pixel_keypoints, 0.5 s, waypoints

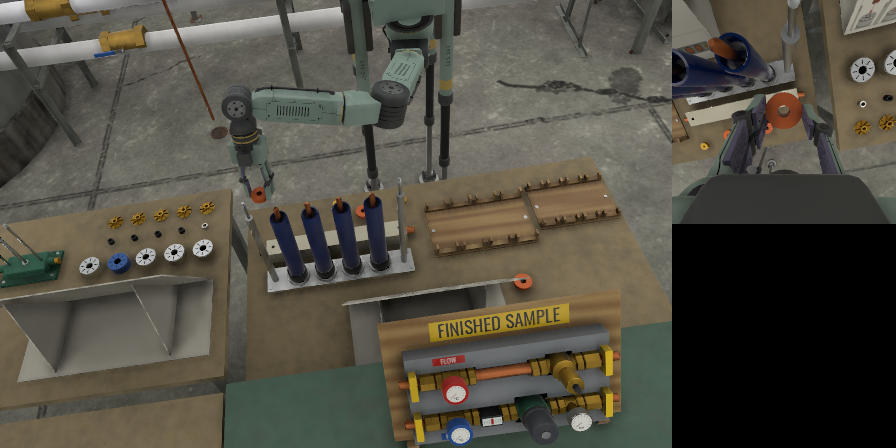R -200 -88 1376, 11 78 62, -98 -1 20, 45. Base. Camera 2007, -13 -59 -79

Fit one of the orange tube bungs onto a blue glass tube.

R423379418441446423420443425 B500500500
